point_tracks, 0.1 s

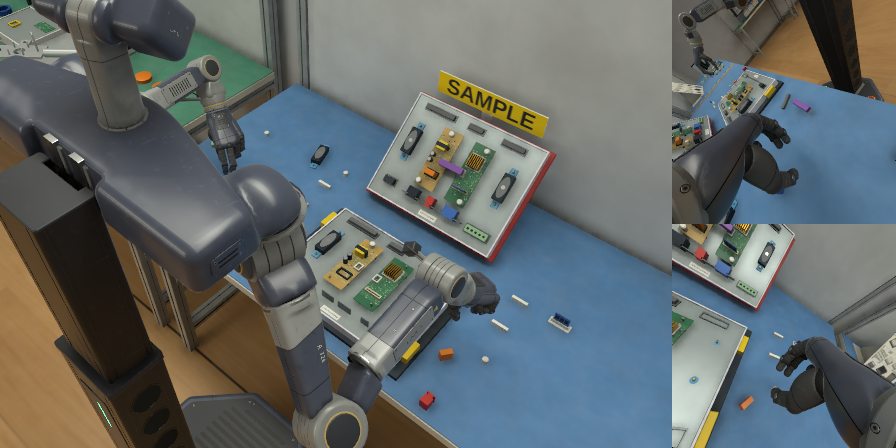R 257 173 1247, -1 68 73, 80 -44 41, 25, tips 15 27 124, 24 67 125, 6 67 125, -10 40 66, -21 39 59. L -290 -159 1621, 0 69 73, -46 -65 61, 40, tips 14 -20 124, 24 -74 126, 7 -74 125, -10 -40 66, -21 -39 60. Base. Camera 1978, 1 -68 -73
0: (473.2, 271.9, 1.159)
1: (455.1, 315.0, 1.238)
2: (471.1, 303.9, 1.256)
3: (0.015, 0.027, 0.124)
4: (0.024, 0.067, 0.125)
5: (0.006, 0.067, 0.125)
6: (-0.010, 0.040, 0.066)
7: (-0.021, 0.039, 0.059)
10: (217.5, 124.8, 1.534)
11: (219.7, 155.0, 1.639)
12: (227.6, 168.6, 1.603)
13: (0.014, -0.020, 0.124)
14: (0.024, -0.074, 0.126)
15: (0.007, -0.074, 0.125)
16: (-0.010, -0.040, 0.066)
17: (-0.021, -0.039, 0.060)
base: (0.000, 0.000, 0.000)

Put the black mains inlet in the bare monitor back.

3: (0.016, 0.027, 0.125)
7: (-0.022, 0.039, 0.059)
10: (196.3, 124.0, 1.535)
11: (198.3, 154.9, 1.639)
12: (208.8, 167.3, 1.606)
13: (0.015, -0.020, 0.124)
14: (0.024, -0.075, 0.126)
15: (0.007, -0.075, 0.125)
16: (-0.010, -0.040, 0.065)
17: (-0.021, -0.040, 0.059)
